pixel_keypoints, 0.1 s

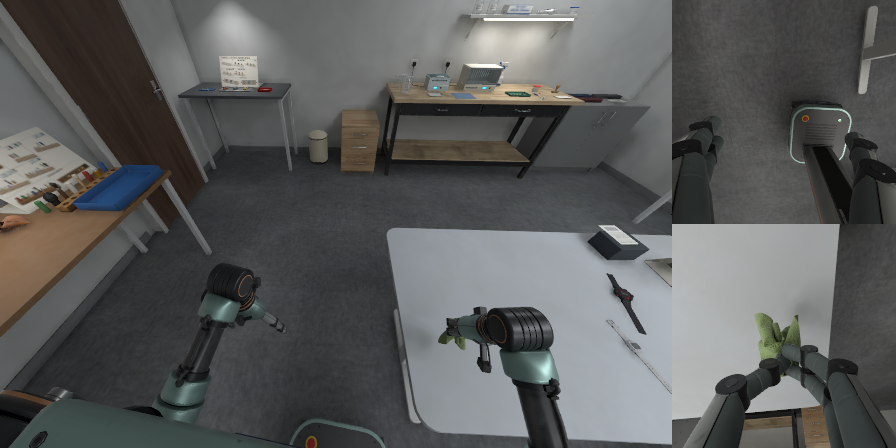R 333 286 607, 5 44 90, -99 -11 11, 0, tips 0 -1 145, 12 6 145, -12 8 148. L -224 291 644, 0 72 70, 99 11 -11, 126, tips 0 75 145, 12 -74 147, -12 -74 147. Base. Head 9 44. Camera 792, 0 -72 -70

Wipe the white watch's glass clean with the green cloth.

R646655503625657502617655502t500531477i500478488m500470482 L411621501447656501399643501 B498470508
